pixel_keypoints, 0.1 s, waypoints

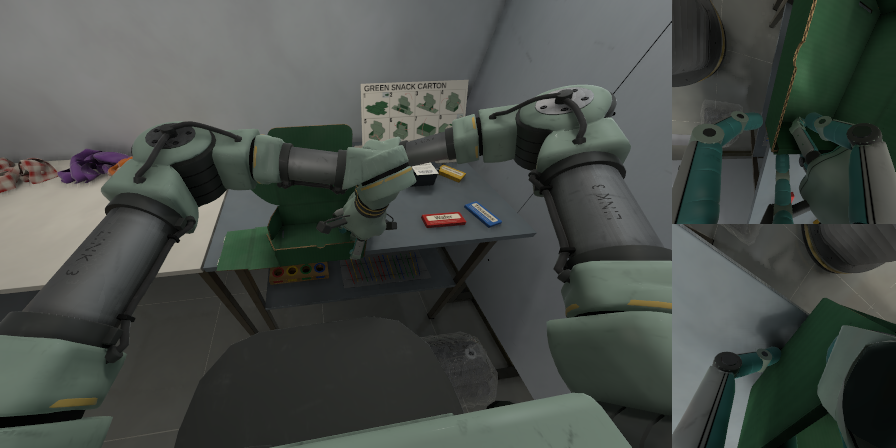R 60 28 651, -9 67 74, -98 9 -20, 5, tips 0 -12 144, 5 8 143, -6 8 143. L 47 34 547, -11 46 88, -79 -58 21, 57, tips 0 36 146, 31 -18 147, -31 -20 148. Base. Head -8 46. Camera 1304, 0 -69 -72

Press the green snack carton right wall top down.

R527470506523514503517515507t500508497i495492496m507492495 L529472470507500475530525477t500500500i500500500m506507497 B500500500
